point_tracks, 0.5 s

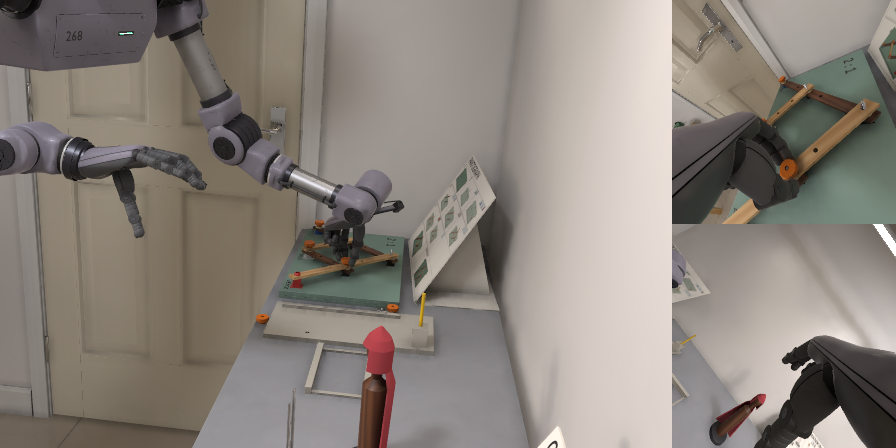R -255 -27 1136, 61 79 -2, 79 -61 -5, 96, tips 15 -12 123, 26 105 124, 5 106 125, -16 106 122, -40 102 103. L 27 79 1772, -6 95 32, 49 30 -82, 28, tips 15 -26 124, 22 -68 125, 5 -68 126, -11 -40 66, -27 -38 59. Base. Camera 690, 6 -95 -31
0: (118.9, 143.0, 1.138)
1: (137.4, 228.8, 1.139)
2: (196.9, 181.8, 1.133)
3: (0.015, -0.012, 0.123)
4: (0.026, 0.105, 0.124)
5: (0.005, 0.106, 0.125)
6: (-0.016, 0.106, 0.122)
7: (-0.040, 0.102, 0.103)
10: (349.9, 208.1, 1.734)
11: (351.6, 259.9, 1.753)
12: (341.5, 253.1, 1.792)
13: (0.015, -0.026, 0.124)
14: (0.022, -0.068, 0.125)
15: (0.005, -0.068, 0.126)
16: (-0.011, -0.040, 0.066)
17: (-0.027, -0.038, 0.059)
base: (0.000, 0.000, 0.000)

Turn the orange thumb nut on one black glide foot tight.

0: (118.9, 143.0, 1.138)
1: (137.5, 228.8, 1.139)
2: (196.9, 181.8, 1.133)
10: (350.0, 208.1, 1.734)
11: (350.9, 259.4, 1.756)
12: (342.3, 253.6, 1.788)
13: (0.015, -0.030, 0.124)
14: (0.022, -0.063, 0.125)
15: (0.005, -0.063, 0.126)
16: (-0.012, -0.041, 0.065)
